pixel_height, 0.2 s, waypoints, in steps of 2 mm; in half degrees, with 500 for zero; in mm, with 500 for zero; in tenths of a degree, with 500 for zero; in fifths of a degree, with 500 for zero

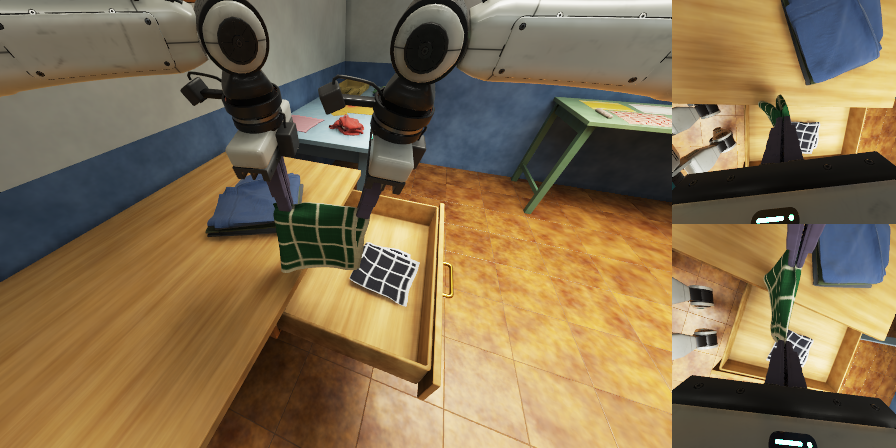R 53 260 328, -13 96 23, 15 -21 97, 2. L -98 261 350, 2 98 21, 14 -21 97, 2. Base. Head 0 42. Camera 1287, 0 67 74, 100 0 0

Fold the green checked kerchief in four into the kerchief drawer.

R363209513500500500498 L284202513500500500499 B500500452
